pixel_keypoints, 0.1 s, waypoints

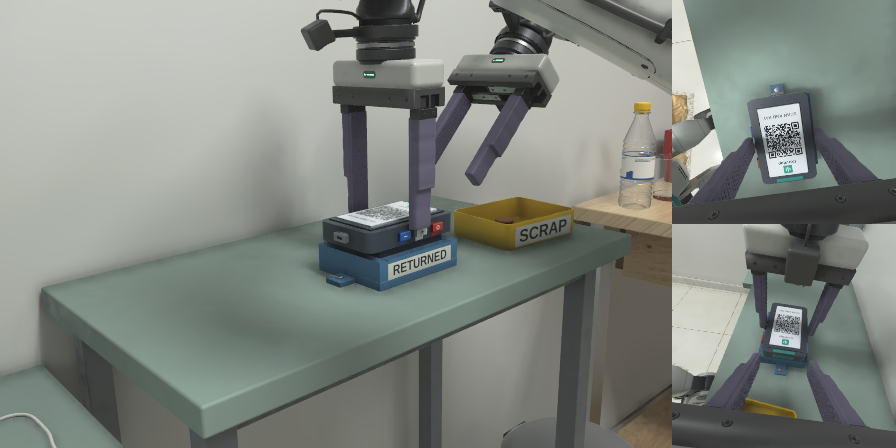R 139 -68 838, -52 82 -26, -65 -18 74, 70. L 59 -16 780, 3 97 26, -64 -18 75, 89. Base. Camera 257, -3 -97 -26

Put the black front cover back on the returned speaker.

R657302500641421500585409500 L549317499516464504589490495 B500500501
